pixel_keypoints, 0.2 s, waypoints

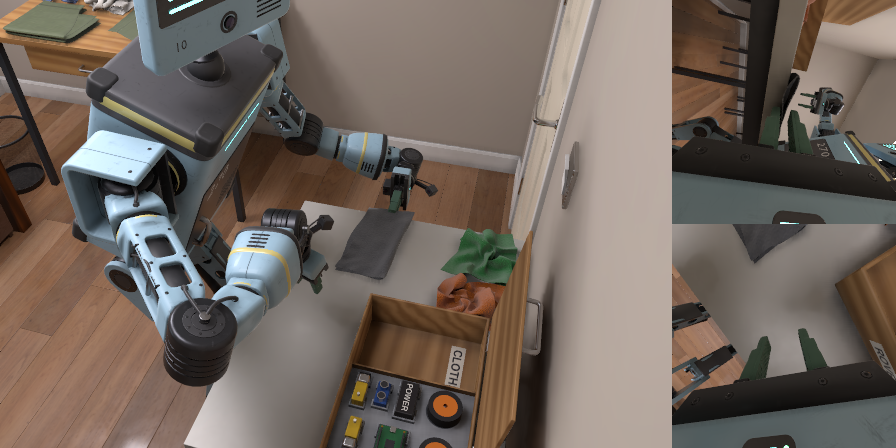R -59 122 1299, 17 55 82, 81 40 -43, 40. L 148 -32 1619, -28 66 -69, -3 -73 -69, 13. Base. Camera 1096, -2 -73 -69

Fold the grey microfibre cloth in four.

R458541500460576500482594500 L565438500555476503555484497
